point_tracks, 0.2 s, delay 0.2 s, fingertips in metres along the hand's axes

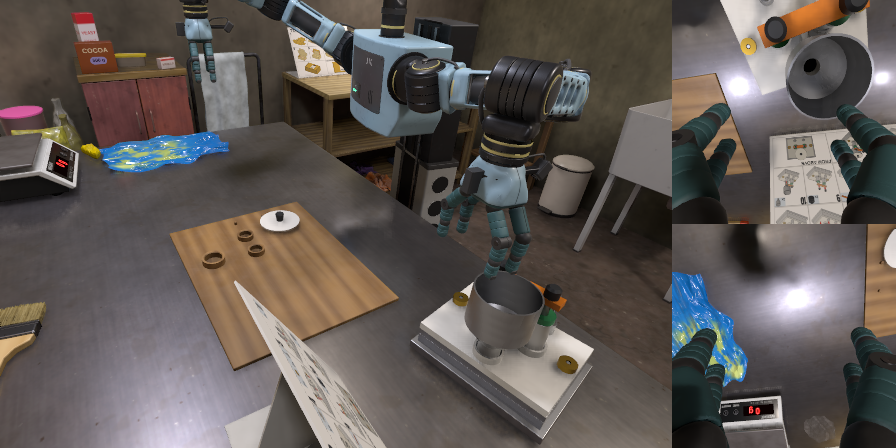R -361 -414 1104, -4 85 53, 34 51 -79, 112, tips 19 -66 131, 19 66 131, -19 66 131, -19 -66 131. L 203 31 586, -7 86 50, 38 49 -78, 91, tips 19 53 131, 19 -54 131, -19 -54 132, -19 54 131. Base. Camera 578, 4 -85 -53
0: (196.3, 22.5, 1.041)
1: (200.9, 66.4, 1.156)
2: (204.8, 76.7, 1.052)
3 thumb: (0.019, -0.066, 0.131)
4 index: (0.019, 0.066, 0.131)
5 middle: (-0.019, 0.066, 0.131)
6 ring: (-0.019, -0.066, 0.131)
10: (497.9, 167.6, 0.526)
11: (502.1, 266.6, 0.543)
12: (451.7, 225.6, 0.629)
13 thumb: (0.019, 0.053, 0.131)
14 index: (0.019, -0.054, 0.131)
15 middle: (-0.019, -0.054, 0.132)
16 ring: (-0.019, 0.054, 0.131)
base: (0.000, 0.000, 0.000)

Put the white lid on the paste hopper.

0: (196.3, 22.6, 1.040)
1: (200.8, 66.5, 1.156)
2: (204.7, 76.7, 1.052)
10: (420.9, 158.2, 0.592)
11: (415.9, 240.9, 0.621)
12: (395.0, 216.5, 0.682)
13 thumb: (0.019, 0.034, 0.131)
14 index: (0.019, -0.036, 0.131)
15 middle: (-0.019, -0.037, 0.131)
16 ring: (-0.019, 0.035, 0.131)
